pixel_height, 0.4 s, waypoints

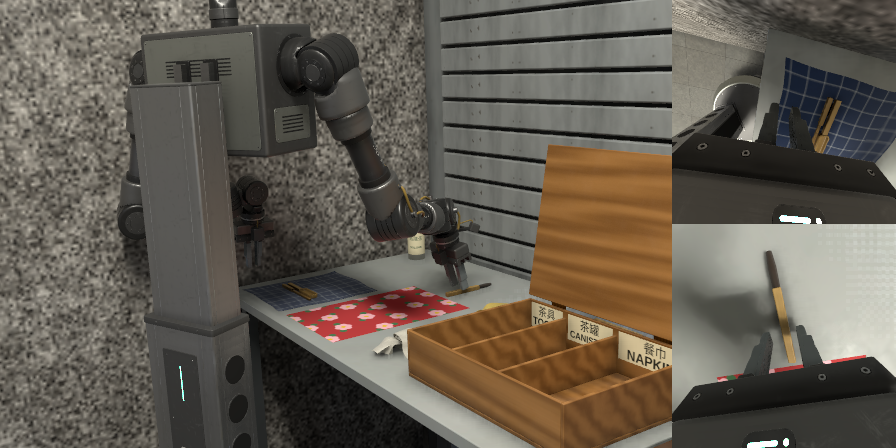R 297 608 2026, 24 96 14, 51 0 -86, 34. L -261 542 2112, -7 99 12, 87 0 48, 16. Base. Camera 639, -1 21 98, 100 6 0

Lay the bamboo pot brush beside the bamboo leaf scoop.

R458286018 L252261096 B500500500
